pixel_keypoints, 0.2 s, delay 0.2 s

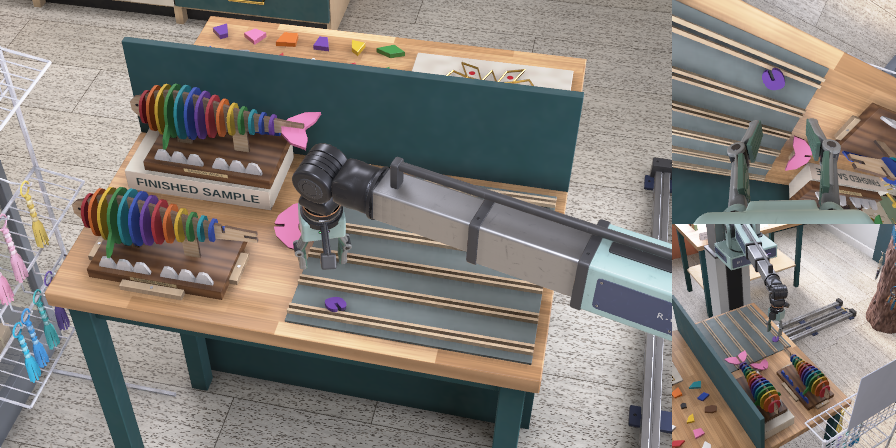R -23 57 1776, 0 59 80, -99 13 -10, 56. Base. Camera 1384, -4 -71 -70

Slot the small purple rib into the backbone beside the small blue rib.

R494516495519571495476567503 B500500500
